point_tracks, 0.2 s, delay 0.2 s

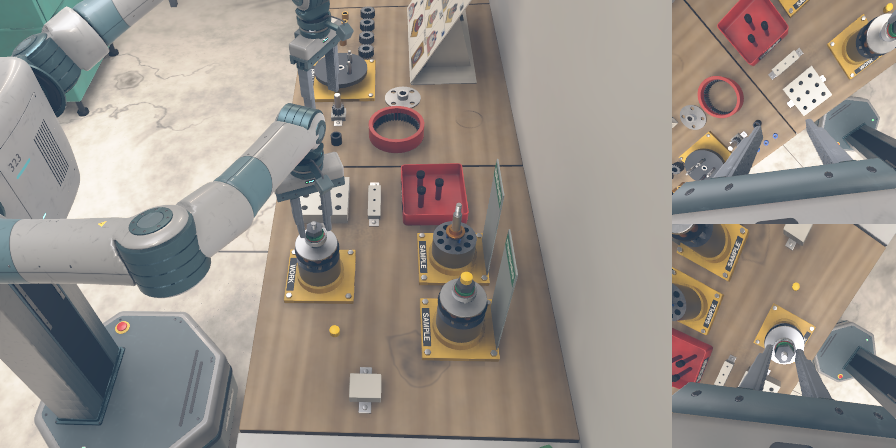R -43 5 1217, 7 65 76, -95 26 -14, 42. L -32 -287 1366, 6 65 76, -55 65 -52, 80. Base. Camera 1094, -6 -65 -76
0: (307.4, 183.7, 1.126)
1: (328.2, 221.5, 1.222)
2: (298.5, 229.7, 1.213)
10: (316.2, 49.2, 1.276)
11: (308.1, 107.9, 1.340)
12: (333.2, 83.6, 1.392)
base: (0.000, 0.000, 0.000)

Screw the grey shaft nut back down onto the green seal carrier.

0: (307.6, 183.7, 1.126)
1: (317.8, 214.3, 1.236)
2: (308.9, 237.3, 1.198)
10: (316.2, 49.2, 1.276)
11: (308.1, 107.9, 1.341)
12: (333.2, 83.6, 1.392)
